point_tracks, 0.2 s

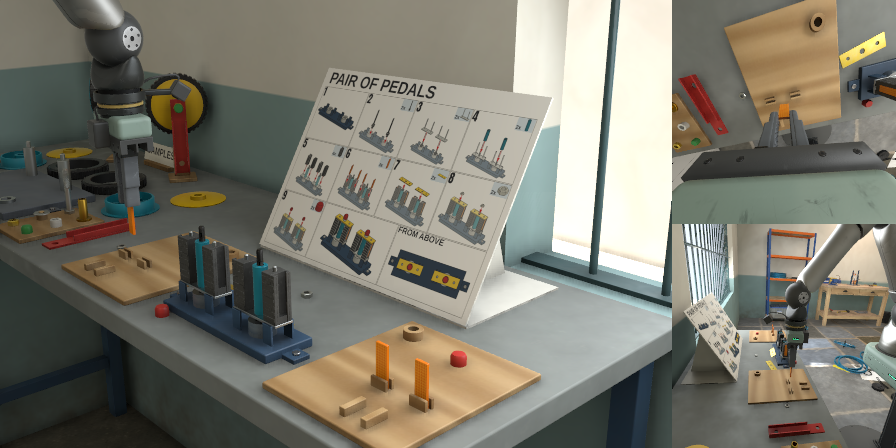R -297 -40 1215, 1 95 31, 53 25 -81, 15. Camera 1196, -1 -95 -30
0: (120.2, 111.9, 1.178)
1: (123.8, 192.3, 1.229)
2: (132.1, 197.8, 1.201)

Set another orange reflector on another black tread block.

0: (133.4, 95.8, 1.135)
1: (140.5, 180.7, 1.181)
2: (141.7, 184.2, 1.162)
